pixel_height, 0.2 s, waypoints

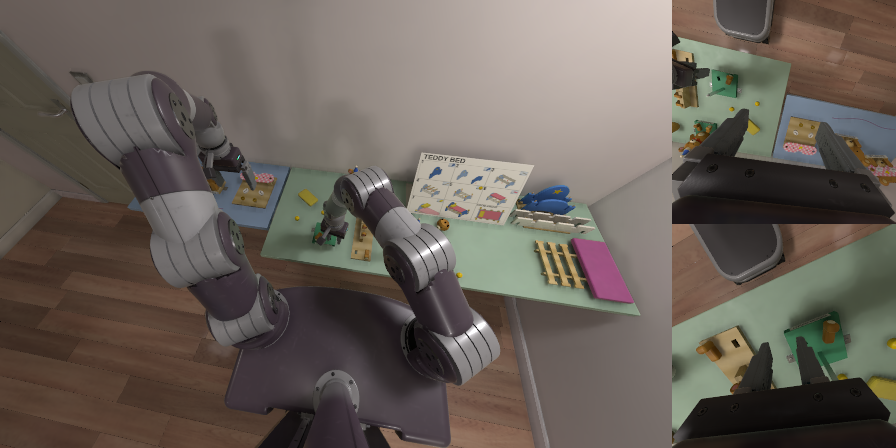R -6 821 415, -1 100 1, -93 -2 36, 35. L -304 525 456, 0 100 0, -99 0 14, 94. Base. Camera 909, 0 86 51, 100 0 0

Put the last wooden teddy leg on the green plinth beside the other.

R355245082499485499500 L235182383500500500500 B500500500
